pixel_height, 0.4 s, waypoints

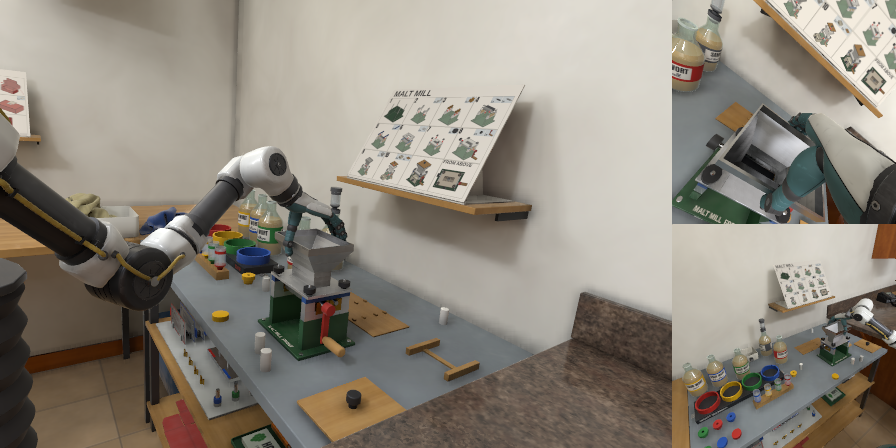R -32 254 908, 12 99 11, 79 -17 59, 96, tips 16 -12 121, 21 115 119, 4 112 122, -12 113 119, -28 105 102. Base. Camera 471, 2 22 98, 100 -8 0

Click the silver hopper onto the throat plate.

R311245216500500500499t501526504i499482505m499488501r500493503l500500500 B500500500
